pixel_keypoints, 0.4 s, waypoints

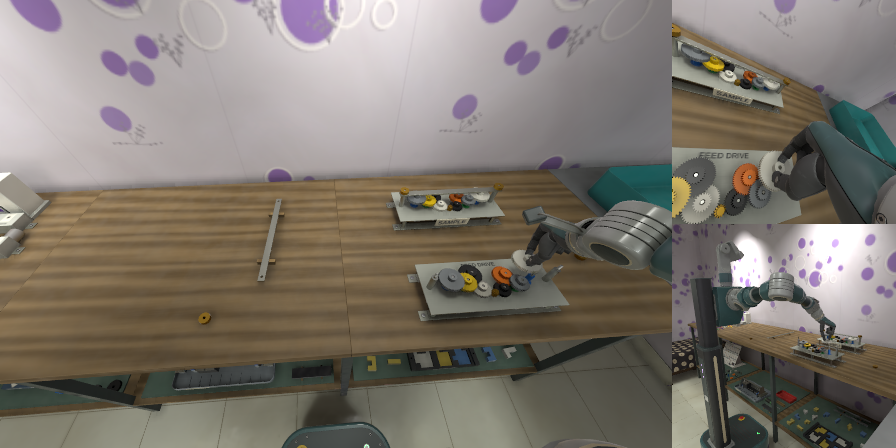R 430 70 551, 0 67 74, 44 -67 60, 5, tips 15 32 124, 16 58 126, 6 45 63, -10 42 56, -22 41 51. Base. Camera 590, 0 -67 -74

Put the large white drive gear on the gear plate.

R748505496707563501707554494t502512496i502489496m500500500r500499500l501500500 B500500500
